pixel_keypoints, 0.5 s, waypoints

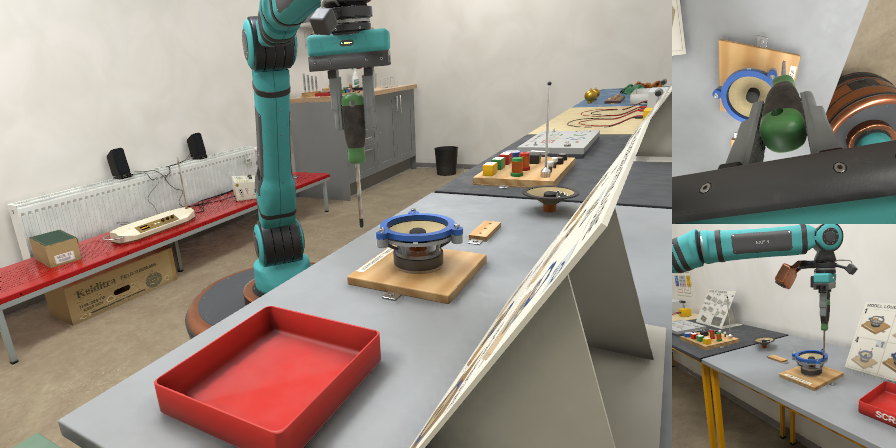R 27 -151 724, 8 95 31, -98 3 18, 32. Camera 346, -8 -95 -30

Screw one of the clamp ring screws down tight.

R594180505611310511582313496
